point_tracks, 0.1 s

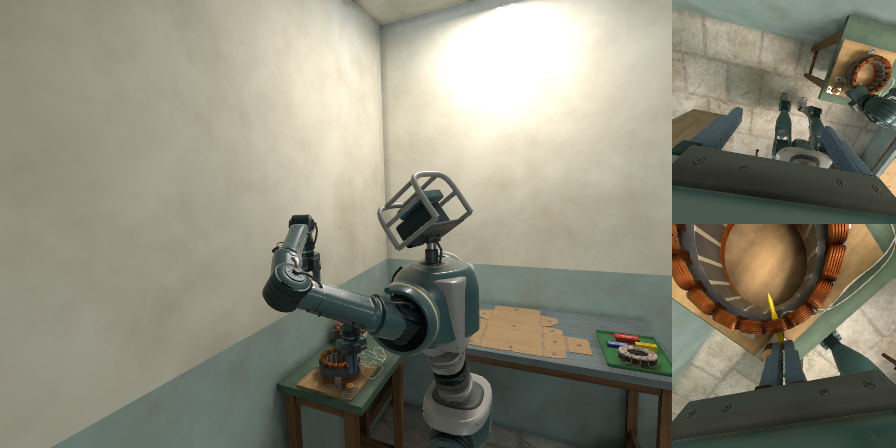R 63 553 1389, 5 99 12, 90 -9 43, 5. L -89 210 1080, 5 99 11, 49 -12 86, 110. Base. Camera 791, -5 -99 -11
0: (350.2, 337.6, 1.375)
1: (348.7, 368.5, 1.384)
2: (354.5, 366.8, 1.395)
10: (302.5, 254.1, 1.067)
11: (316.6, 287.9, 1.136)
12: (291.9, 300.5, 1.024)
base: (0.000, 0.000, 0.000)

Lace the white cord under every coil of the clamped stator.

0: (354.4, 339.9, 1.349)
1: (353.4, 371.3, 1.358)
2: (358.1, 369.8, 1.367)
10: (302.5, 254.1, 1.066)
11: (316.7, 287.9, 1.136)
12: (291.9, 300.5, 1.024)
